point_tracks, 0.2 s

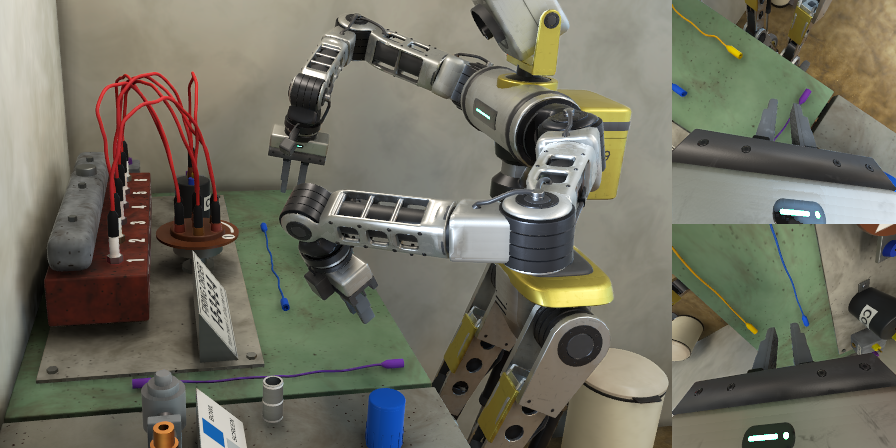R -89 -75 1539, -18 82 55, -98 -17 -6, 19. L 35 126 1132, 34 68 65, 57 40 -72, 19. Base. Camera 608, 4 -93 -35
0: (299.8, 133.1, 1.473)
1: (300.4, 187.5, 1.540)
2: (281.1, 184.0, 1.537)
10: (330.6, 255.6, 1.054)
11: (366.8, 314.7, 1.118)
12: (351.2, 301.8, 1.146)
base: (0.000, 0.000, 0.000)

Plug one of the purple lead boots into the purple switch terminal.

0: (301.5, 135.4, 1.474)
1: (303.6, 186.6, 1.550)
2: (284.3, 184.6, 1.545)
10: (343.1, 263.3, 1.069)
11: (380.1, 327.0, 1.120)
12: (367.5, 313.8, 1.152)
